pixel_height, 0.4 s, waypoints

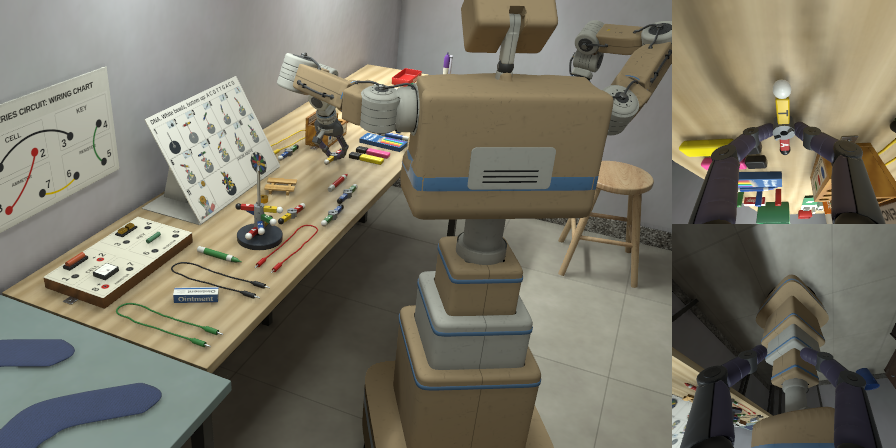R 675 758 1919, -27 93 -27, 71 0 -70, 38, tips 0 -28 146, 0 27 146. L 24 891 2055, 17 93 34, -90 0 44, 19, tips 0 18 145, 0 -17 146. Base. Camera 910, 2 49 87, 100 -3 0

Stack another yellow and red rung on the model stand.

R557137152500500500499t500500500i500500500 L333151025500500500485t500478490i500531484
